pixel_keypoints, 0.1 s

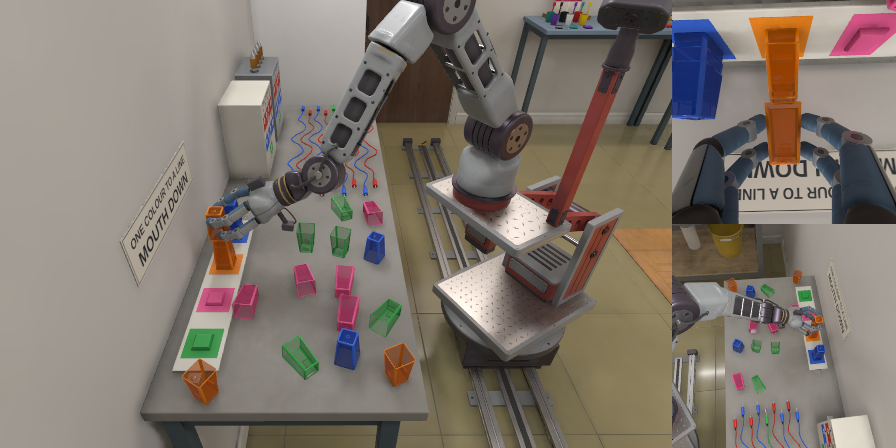R -247 -8 905, -89 36 27, 0 61 -80, 34, tips 18 -25 147, 18 25 147, -18 23 147, -18 -23 147. Base. Camera 680, 0 -79 -61

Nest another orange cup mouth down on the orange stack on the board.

R433476518388500510385517524t500504499i500493498m500494498r500506498 B500500500
